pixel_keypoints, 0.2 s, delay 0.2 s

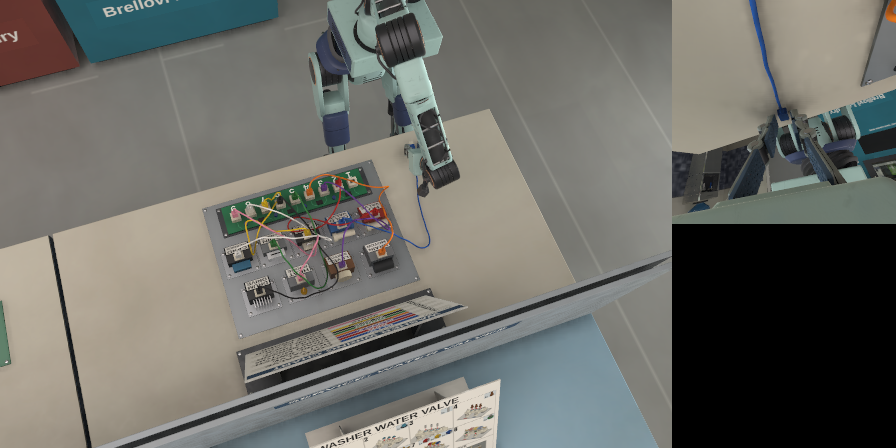R 225 -215 1728, -12 -32 94, -99 12 -9, 24. Base. Camera 1550, 3 -37 -93

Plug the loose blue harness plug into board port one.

R588401503
